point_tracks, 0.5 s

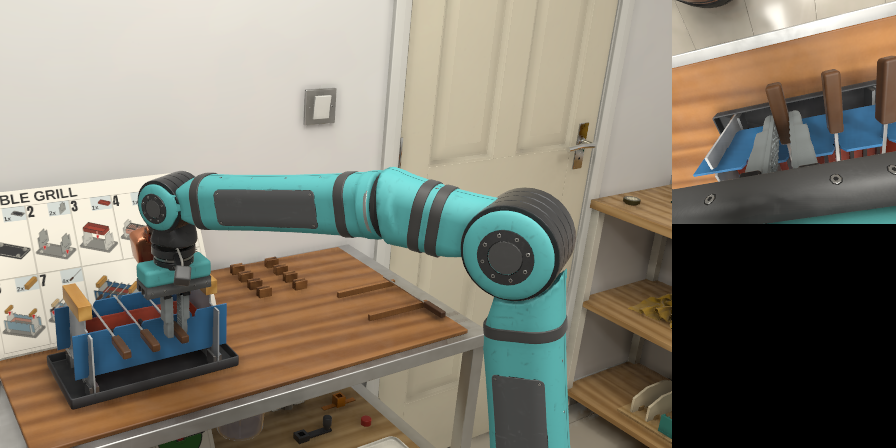R -268 174 1275, -5 94 35, -83 15 -53, 13. Camera 742, 6 -94 -35
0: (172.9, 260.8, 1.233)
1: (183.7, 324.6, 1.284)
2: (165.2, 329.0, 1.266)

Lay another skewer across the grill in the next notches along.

0: (173.2, 263.4, 1.235)
1: (180.5, 327.8, 1.282)
2: (169.2, 330.5, 1.271)
